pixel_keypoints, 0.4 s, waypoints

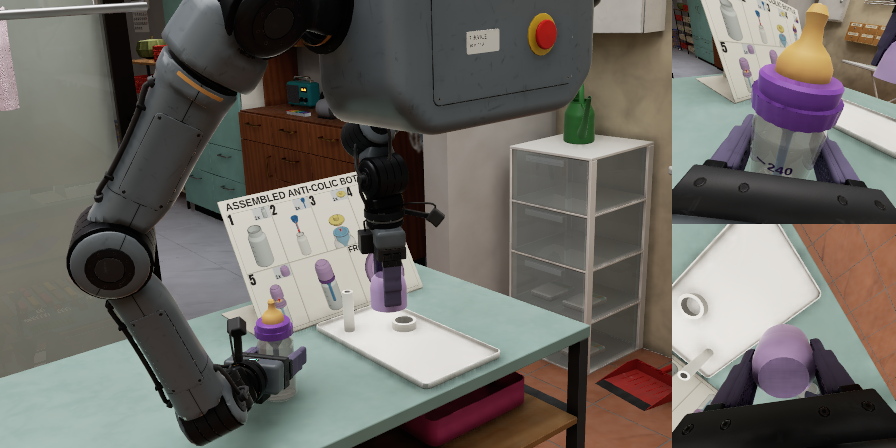R 91 118 1337, 6 96 28, 16 27 -95, 62. L -95 226 1326, 34 -15 93, 94 4 -34, 65. Base. Camera 654, -6 -96 -28

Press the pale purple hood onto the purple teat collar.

R469463459470556457480576463 L414727500464696501425689499
